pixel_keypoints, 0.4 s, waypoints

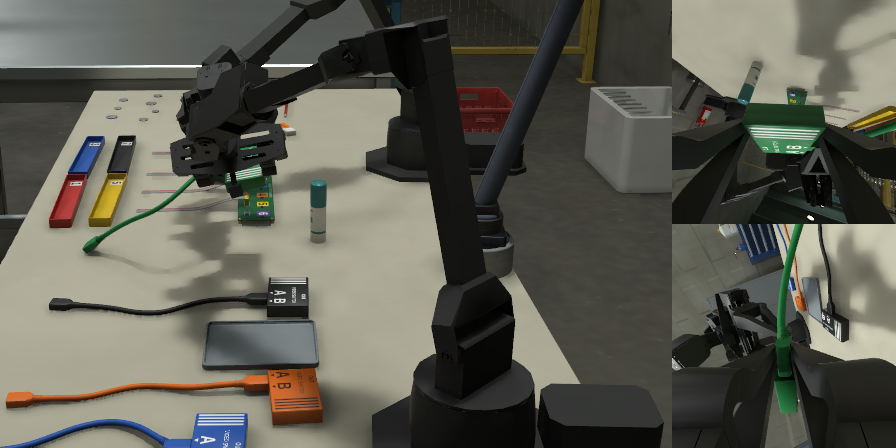R -168 -90 1491, 26 49 -83, 22 81 54, 10. L -127 -70 1438, 14 25 96, -98 16 11, 55. Camera 618, 1 -93 -37

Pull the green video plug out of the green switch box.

R371355500382396502386414498 L388381500389428500433417500
